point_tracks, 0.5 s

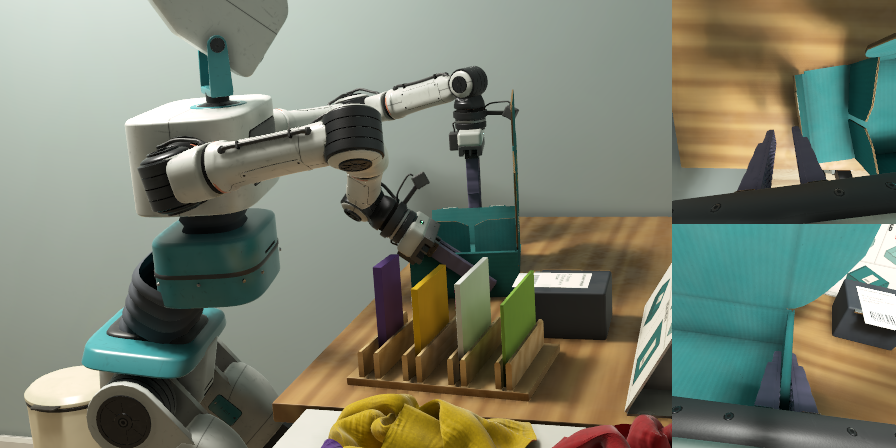R 262 100 1790, 84 55 -2, -18 24 -95, 9. L 291 -37 2161, 8 97 24, -18 25 -95, 25. Base. Camera 552, -8 -97 -23
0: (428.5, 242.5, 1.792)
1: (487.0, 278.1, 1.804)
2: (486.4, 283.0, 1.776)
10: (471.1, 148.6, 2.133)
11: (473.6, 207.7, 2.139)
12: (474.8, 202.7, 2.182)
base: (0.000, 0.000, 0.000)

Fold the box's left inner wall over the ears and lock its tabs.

0: (426.9, 249.0, 1.797)
1: (487.3, 281.8, 1.804)
2: (486.7, 286.1, 1.780)
10: (472.0, 155.3, 2.141)
11: (473.6, 216.2, 2.118)
12: (475.8, 208.6, 2.205)
